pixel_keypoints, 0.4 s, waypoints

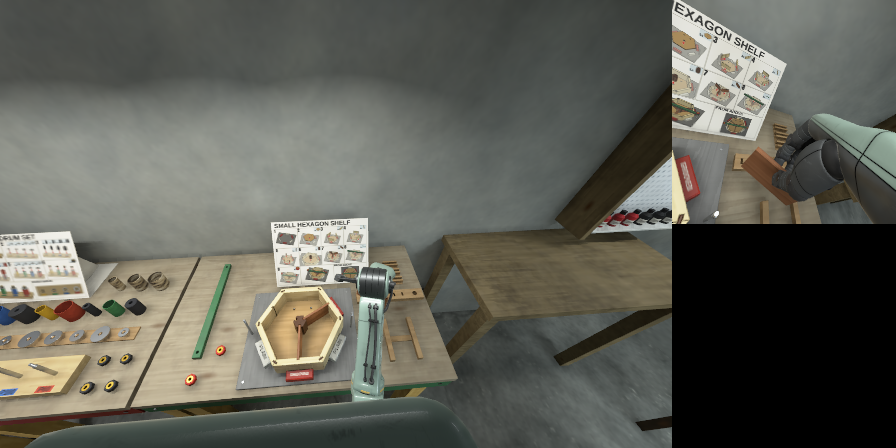R 128 231 778, 0 74 67, 45 -60 66, 1, tips 21 46 148, 31 68 150, 7 65 150, -14 52 67. Base. Head 86 42. Camera 902, 0 -74 -67

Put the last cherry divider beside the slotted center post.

R539567499535599504536596495t503533484i496484493m499482490r500500500 B419500502
